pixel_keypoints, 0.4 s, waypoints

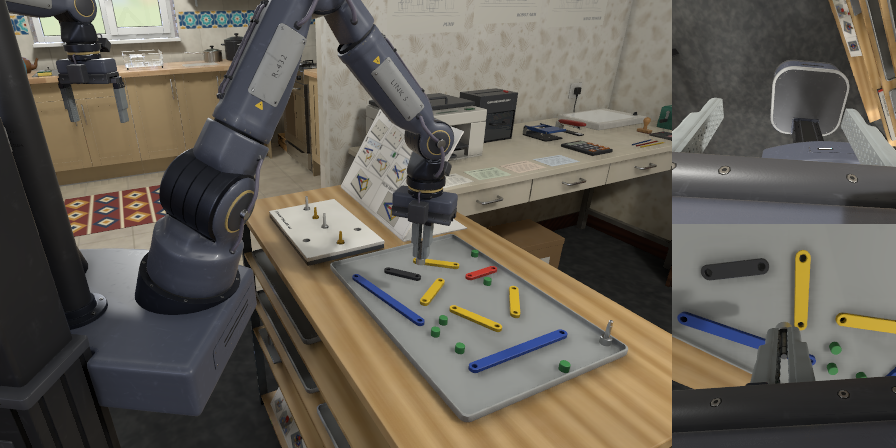R 165 52 895, 2 91 42, 88 18 -43, 7. L -529 -240 1028, 2 91 42, 99 4 -14, 110. Base. Camera 536, -2 -91 -42

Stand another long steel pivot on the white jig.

R550418634544494626553496630 L250254500290339500237338500 B500500500
